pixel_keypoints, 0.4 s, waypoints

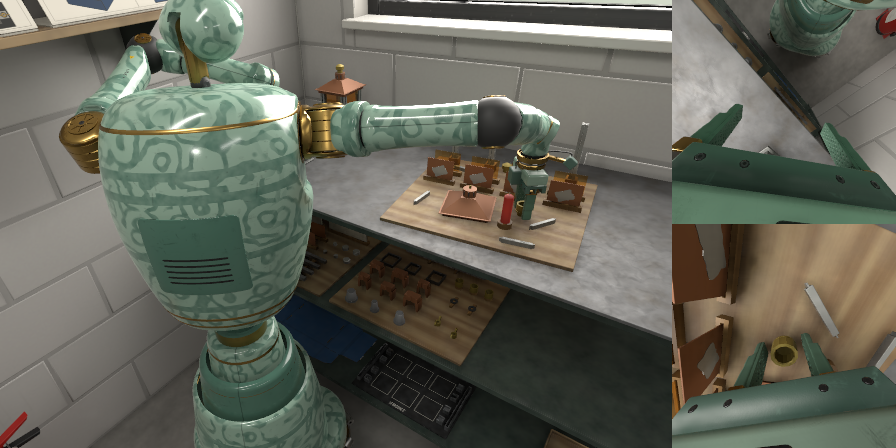R 469 -38 1136, 6 84 54, -3 54 -84, 48. L -172 -178 1231, 7 84 54, -100 5 5, 110. Base. Camera 1497, -6 -84 -54

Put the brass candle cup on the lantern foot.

R692411500683473483686480518 L430338500 B500500500
